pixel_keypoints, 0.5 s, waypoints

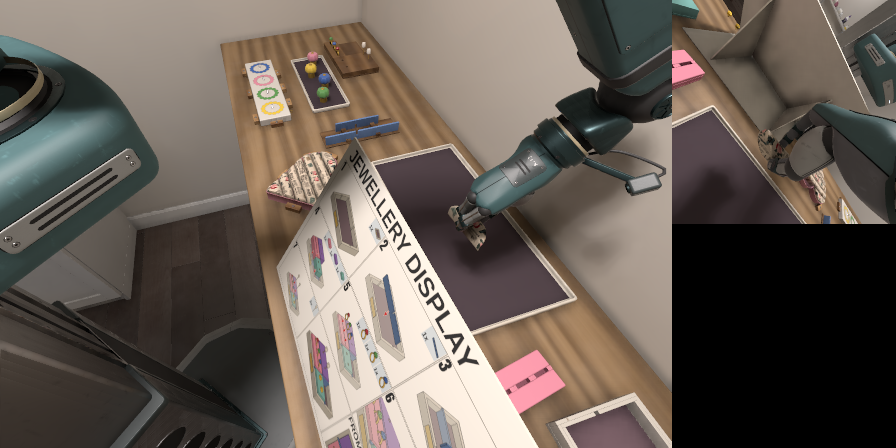R 206 -4 486, -7 43 90, -92 33 -23, 10, tips 15 29 124, 15 64 126, 7 44 63. Base. Camera 1396, -2 -60 -80

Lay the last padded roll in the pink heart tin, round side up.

R680428500639492498628498502t501510498i502490497m500500500 B493500544
